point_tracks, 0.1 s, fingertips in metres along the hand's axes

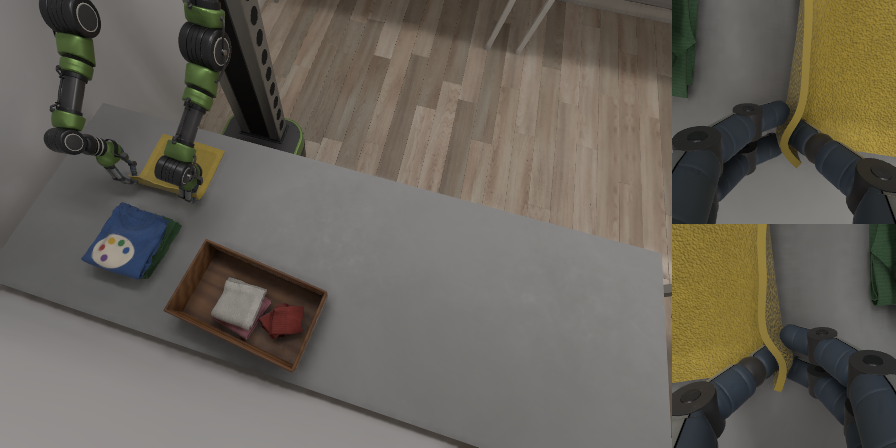R -731 -163 1126, 18 60 78, -27 79 -55, 0, tips 0 -7 147, 12 6 148, -12 5 148. L -510 -100 1105, -32 47 82, 27 -79 55, 0, tips 0 9 146, 12 -5 148, -12 -6 146. Base. Camera 1835, 1 -34 -94
0: (107.1, 151.8, 1.033)
1: (133.7, 175.8, 1.132)
2: (130.2, 179.7, 1.121)
3 thumb: (0.000, -0.007, 0.147)
4 index: (0.012, 0.006, 0.148)
5 middle: (-0.012, 0.005, 0.148)
10: (188.5, 174.4, 1.006)
11: (192.2, 192.5, 1.111)
12: (189.2, 196.7, 1.100)
13 thumb: (0.000, 0.009, 0.146)
14 index: (0.012, -0.005, 0.148)
15 middle: (-0.012, -0.006, 0.146)
base: (0.000, 0.000, 0.000)

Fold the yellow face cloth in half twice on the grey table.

0: (106.8, 147.4, 1.027)
1: (132.9, 172.6, 1.124)
2: (129.3, 176.5, 1.113)
3 thumb: (0.000, 0.008, 0.139)
4 index: (0.012, -0.006, 0.143)
5 middle: (-0.012, -0.006, 0.142)
10: (188.4, 170.1, 1.000)
11: (191.8, 189.4, 1.103)
12: (188.7, 193.5, 1.092)
13 thumb: (0.000, -0.005, 0.140)
14 index: (0.012, 0.007, 0.142)
15 middle: (-0.012, 0.001, 0.143)
